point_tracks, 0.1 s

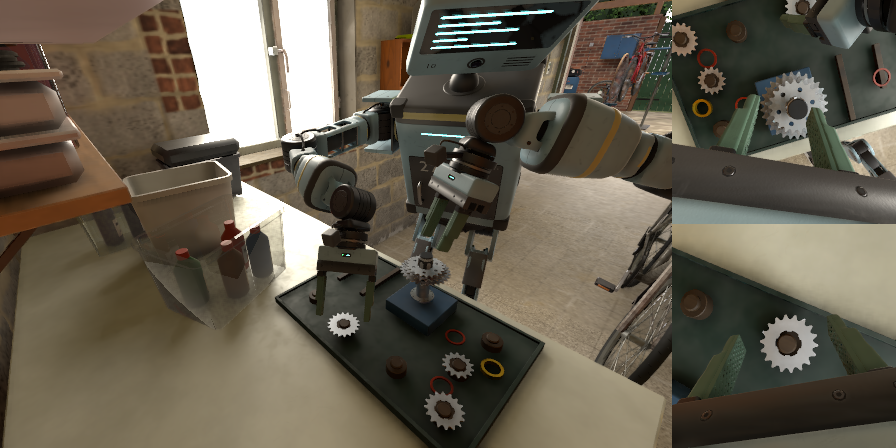R 14 167 588, -10 99 -13, -97 -7 22, 80. L 178 23 548, -31 89 34, -21 -42 88, 47. Base. Camera 480, -5 -88 -46
0: (348.0, 247.7, 0.603)
1: (368.6, 314.1, 0.577)
2: (316.9, 307.3, 0.599)
10: (466.1, 172.2, 0.507)
11: (426.2, 227.8, 0.578)
12: (445.1, 245.0, 0.519)
base: (0.000, 0.000, 0.000)

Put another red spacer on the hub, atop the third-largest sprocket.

0: (348.1, 247.9, 0.603)
1: (368.7, 314.3, 0.577)
2: (317.0, 307.5, 0.599)
10: (485.6, 171.7, 0.468)
11: (443.9, 230.6, 0.545)
12: (460.2, 249.5, 0.485)
